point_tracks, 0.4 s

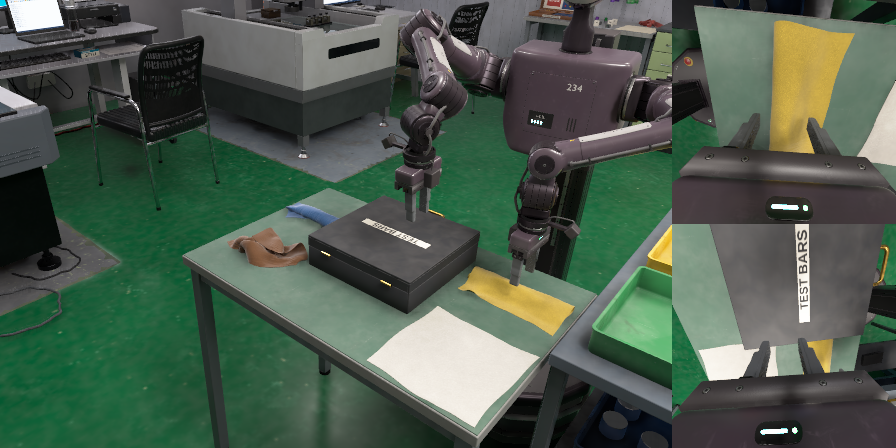R 183 -29 1274, 5 84 53, 67 -42 61, 40. L 437 116 1325, -1 88 48, -68 35 -65, 67. Base. Camera 797, 1 -88 -48
0: (417.8, 162.1, 1.210)
1: (408.5, 215.7, 1.256)
2: (424.1, 204.8, 1.292)
10: (530.7, 227.6, 1.268)
11: (512.8, 280.1, 1.297)
12: (530.0, 265.0, 1.354)
base: (0.000, 0.000, 0.000)

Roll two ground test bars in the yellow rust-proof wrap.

0: (417.9, 162.1, 1.210)
1: (408.5, 215.7, 1.256)
2: (424.1, 204.8, 1.292)
10: (529.0, 235.2, 1.277)
11: (511.6, 286.8, 1.307)
12: (528.2, 272.1, 1.362)
